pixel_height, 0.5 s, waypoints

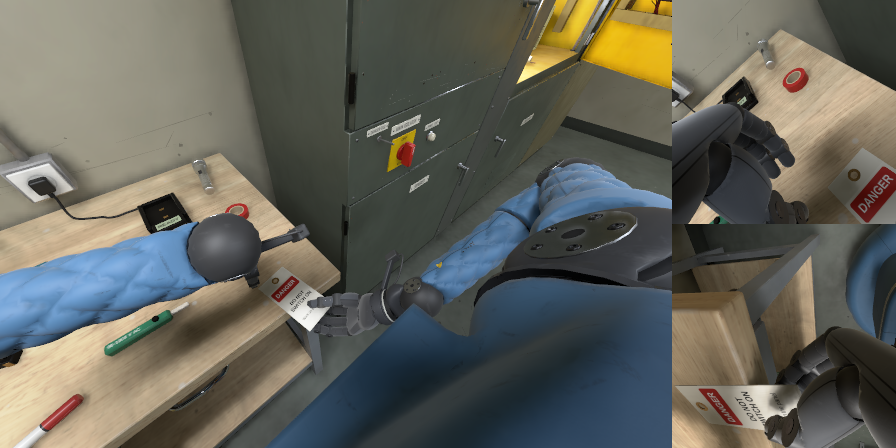R -43 515 245, -100 0 7, 0 100 0, 15, tips 16 31 123, 25 63 124, 6 63 125, -14 64 121. L -167 407 264, 0 100 0, 61 1 -80, 34, tips 17 -21 123, 26 -72 125, 6 -72 125, -15 -73 121. Camera 516, 0 72 69, 100 0 0

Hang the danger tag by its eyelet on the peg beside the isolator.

R315307000500500500485t500507500i500492500m500491500r500492500 L246271108500500500501t500500500i500500500r500500500
